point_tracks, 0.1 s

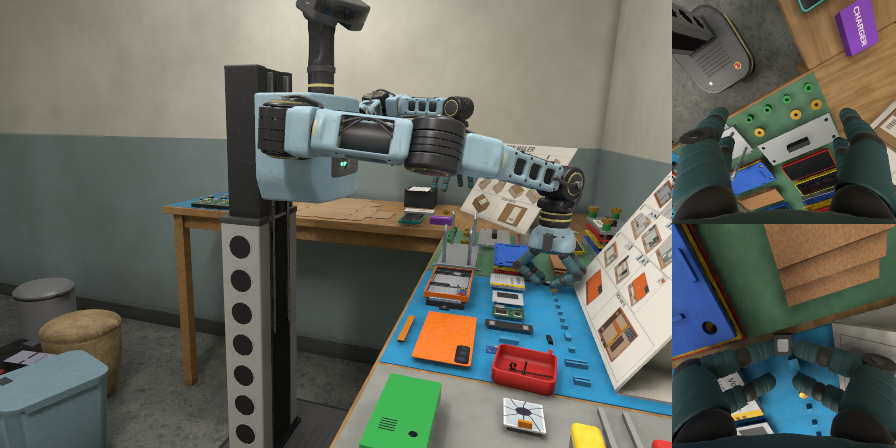R 436 134 943, -2 98 21, 80 14 -58, 16, tips 19 -16 109, 19 16 109, -19 16 109, -19 -16 109. L 347 -116 1350, -2 98 21, 76 -12 64, 112, tips 19 66 131, 19 -66 131, -19 -66 131, -19 66 131. Base. Camera 321, 1 -98 -21
0: (552.3, 231.1, 0.918)
1: (536.3, 285.5, 0.954)
2: (554.9, 289.4, 0.933)
3: (0.019, -0.016, 0.109)
4: (0.019, 0.016, 0.109)
5: (-0.019, 0.016, 0.109)
6: (-0.019, -0.016, 0.109)
10: (454.7, 142.9, 1.325)
11: (464.7, 182.4, 1.392)
12: (438.3, 185.5, 1.308)
13: (0.019, 0.066, 0.131)
14: (0.019, -0.066, 0.131)
15: (-0.019, -0.066, 0.131)
16: (-0.019, 0.066, 0.131)
base: (0.000, 0.000, 0.000)

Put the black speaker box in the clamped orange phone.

0: (552.3, 231.2, 0.918)
1: (538.2, 286.0, 0.952)
2: (553.0, 289.0, 0.935)
3: (0.019, -0.011, 0.109)
4: (0.019, 0.011, 0.109)
5: (-0.019, 0.011, 0.109)
6: (-0.019, -0.011, 0.109)
10: (454.8, 142.9, 1.325)
11: (464.7, 182.4, 1.392)
12: (438.4, 185.5, 1.308)
